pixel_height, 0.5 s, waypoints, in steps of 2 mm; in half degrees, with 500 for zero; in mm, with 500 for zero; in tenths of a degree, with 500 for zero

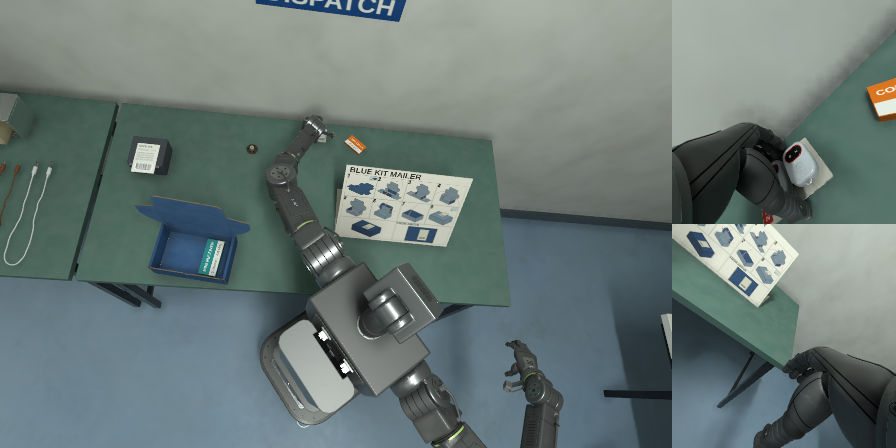R 689 1274 74, 1 100 3, 22 -3 98, 75, tips 13 -5 104, 18 83 105, 3 83 105, -10 84 102, -23 81 90. L 93 1413 932, 0 100 0, -9 0 -100, 64, tips 13 -1 105, 18 -80 105, 4 -75 105, -10 -77 102, -23 -81 89. Base. Camera 2227, 11 93 36, 99 -12 0

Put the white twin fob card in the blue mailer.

R508358477500500500501i500500500m500499500r500500500l499503499 L316132407500500499485t500494500i500510500m500510500r500509500l500510502 B500500500
